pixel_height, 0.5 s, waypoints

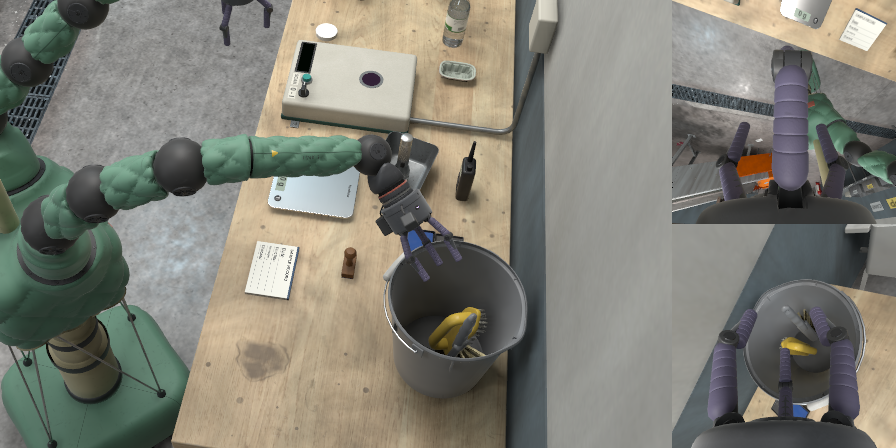R 251 1274 826, 56 53 -64, -75 0 -66, 68. L -157 1175 1357, 0 100 0, 60 0 -80, 102. Camera 1649, 4 81 58, 100 -4 0

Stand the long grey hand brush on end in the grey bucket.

R438263376 L239027473
